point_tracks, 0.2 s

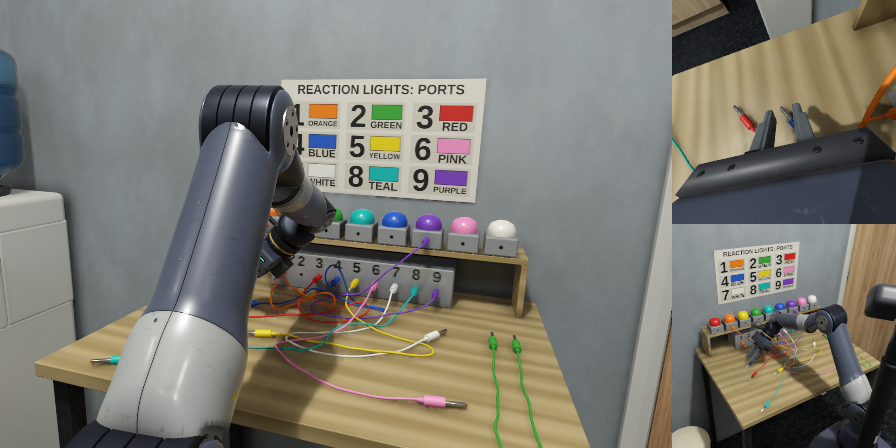R -193 124 900, -67 66 33, 29 -17 94, 26. Base. Camera 1175, 3 -98 -20
0: (277.5, 245.7, 0.861)
1: (234.9, 287.3, 0.878)
2: (245.9, 280.5, 0.922)
base: (0.000, 0.000, 0.000)

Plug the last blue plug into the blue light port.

0: (280.3, 246.0, 0.868)
1: (237.0, 288.3, 0.878)
2: (245.7, 281.0, 0.922)
